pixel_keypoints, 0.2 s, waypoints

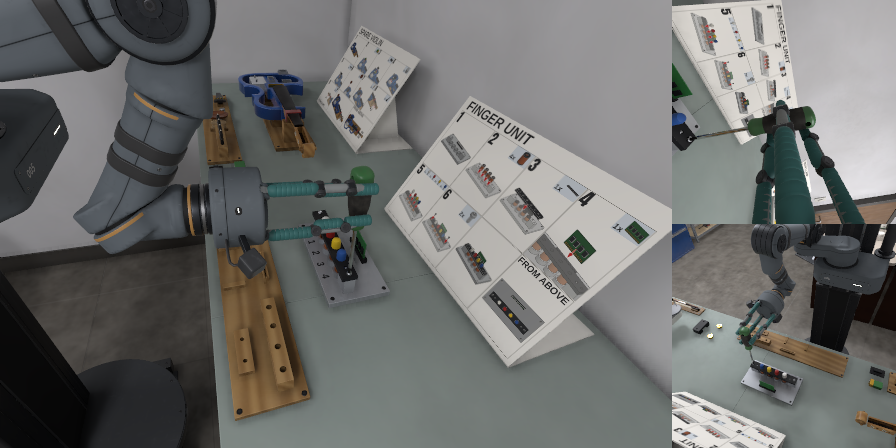R 35 -35 499, 95 -8 29, -4 -99 -15, 44. Base. Camera 493, 8 -78 -62

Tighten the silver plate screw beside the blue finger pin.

R437464511523492495524434499 B500501500
